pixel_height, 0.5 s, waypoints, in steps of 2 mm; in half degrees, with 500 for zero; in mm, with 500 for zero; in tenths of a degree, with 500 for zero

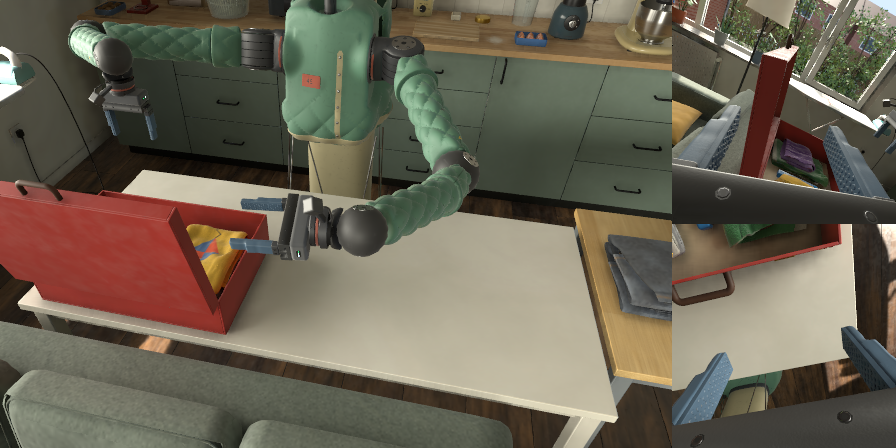R -543 667 1198, 0 100 0, -98 0 21, 100. L -159 549 668, -99 2 11, 10 -23 97, 77. Base. Camera 1739, 0 64 77, 100 -1 0

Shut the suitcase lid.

R139127536500500500500 L242222595 B526500500
